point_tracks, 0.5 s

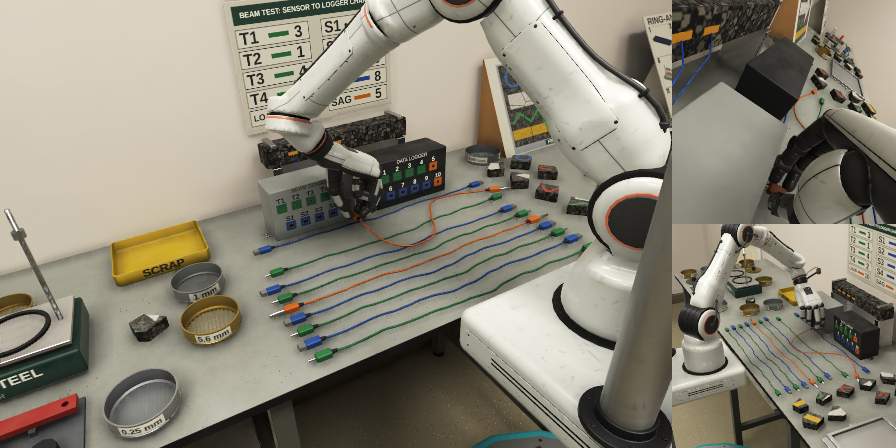R 44 -31 1056, 8 85 51, 91 -28 32, 9, tips 21 52 176, 34 81 178, 9 83 177, -14 60 80, -31 60 73. Base. Camera 539, -9 -87 -49
0: (350.5, 162.3, 0.995)
1: (348.2, 211.4, 1.052)
2: (359.2, 208.1, 1.061)
3: (0.021, 0.052, 0.176)
4: (0.034, 0.081, 0.178)
5: (0.009, 0.083, 0.177)
6: (-0.014, 0.060, 0.080)
7: (-0.031, 0.060, 0.073)
base: (0.000, 0.000, 0.000)

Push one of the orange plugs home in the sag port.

0: (349.4, 161.4, 1.000)
1: (348.7, 209.8, 1.058)
2: (356.3, 207.5, 1.065)
3: (0.024, 0.080, 0.165)
4: (0.031, 0.067, 0.173)
5: (0.008, 0.070, 0.171)
6: (-0.015, 0.060, 0.079)
7: (-0.031, 0.059, 0.073)
